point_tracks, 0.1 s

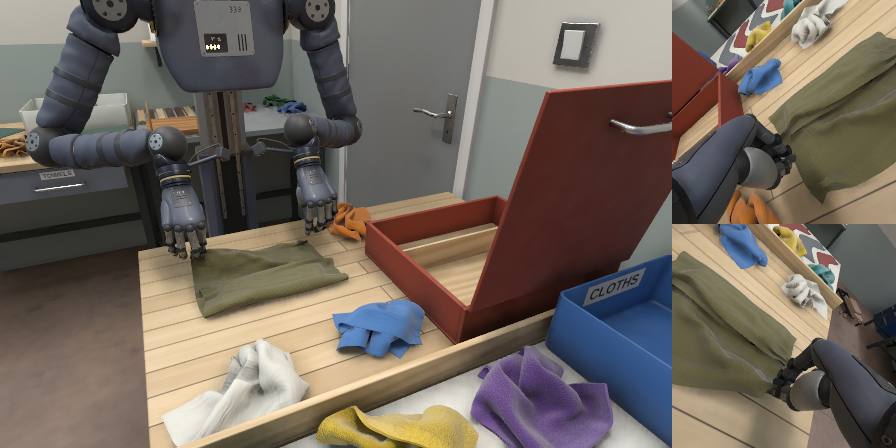R -282 57 843, -4 86 51, 43 48 -76, 0, tips 17 40 125, 21 52 126, 8 50 126, -13 47 122, -28 49 109. L -59 8 937, -4 85 52, -41 -49 77, 0, tips 14 -46 122, 23 -51 126, 3 -49 125, -13 -51 122, -28 -53 110. Base. Camera 1304, 1 -89 -46
0: (188.9, 198.6, 0.781)
1: (196.3, 248.0, 0.850)
2: (198.0, 253.2, 0.835)
3: (0.017, 0.040, 0.125)
4: (0.021, 0.052, 0.126)
5: (0.008, 0.050, 0.126)
6: (-0.013, 0.047, 0.122)
7: (-0.028, 0.049, 0.109)
10: (309.7, 178.7, 0.875)
11: (307.7, 224.5, 0.945)
12: (310.9, 228.8, 0.929)
13: (0.014, -0.046, 0.122)
14: (0.023, -0.051, 0.126)
15: (0.003, -0.049, 0.125)
16: (-0.013, -0.051, 0.122)
17: (-0.028, -0.053, 0.110)
base: (0.000, 0.000, 0.000)

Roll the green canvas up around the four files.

0: (188.9, 198.9, 0.781)
1: (196.3, 248.2, 0.850)
2: (198.0, 253.4, 0.835)
3: (0.020, 0.079, 0.104)
4: (0.019, 0.031, 0.116)
5: (0.005, 0.038, 0.120)
7: (-0.028, 0.050, 0.109)
10: (308.9, 179.4, 0.877)
11: (307.0, 225.1, 0.947)
12: (310.2, 229.4, 0.931)
13: (0.014, -0.037, 0.124)
14: (0.023, -0.056, 0.127)
15: (0.002, -0.057, 0.127)
16: (-0.013, -0.058, 0.123)
17: (-0.029, -0.059, 0.111)
